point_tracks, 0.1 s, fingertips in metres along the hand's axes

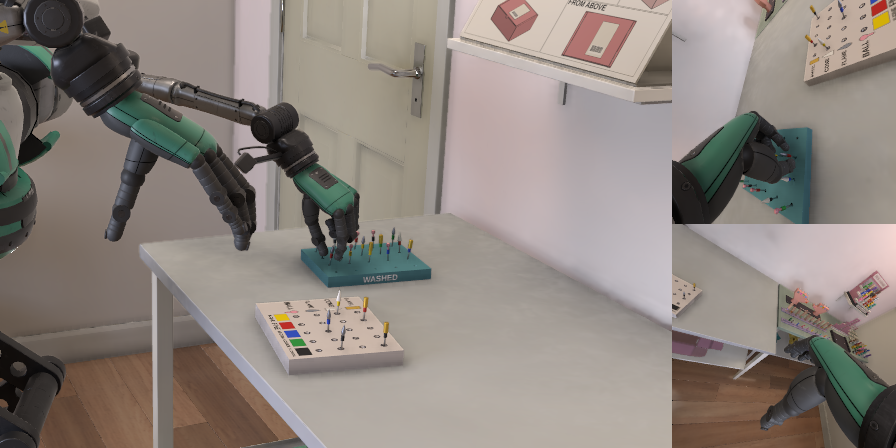R -147 6 1044, -4 95 30, 100 2 8, 96, tips 15 -12 123, 21 106 124, 4 106 125, -13 107 122, -28 104 102. L -8 42 1791, 6 89 45, -81 -21 54, 5, tips 15 -32 125, 15 -61 126, 7 -44 74, -10 -40 66, -22 -40 59. Camera 614, 4 -95 -30
0: (177.3, 102.2, 1.009)
1: (114.3, 227.9, 1.040)
2: (239.7, 230.3, 1.049)
3 thumb: (0.015, -0.012, 0.123)
4 index: (0.021, 0.106, 0.124)
5 middle: (0.004, 0.106, 0.125)
6 ring: (-0.013, 0.107, 0.122)
7 little: (-0.028, 0.104, 0.102)
10: (324.8, 181.2, 1.737)
11: (323.6, 247.6, 1.798)
12: (336.4, 251.2, 1.784)
13 thumb: (0.015, -0.032, 0.125)
14 index: (0.015, -0.061, 0.126)
15 middle: (0.007, -0.044, 0.074)
16 ring: (-0.010, -0.040, 0.066)
17 little: (-0.022, -0.040, 0.059)

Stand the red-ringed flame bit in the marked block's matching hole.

10: (327.0, 179.8, 1.738)
11: (324.2, 246.4, 1.798)
12: (337.1, 250.2, 1.784)
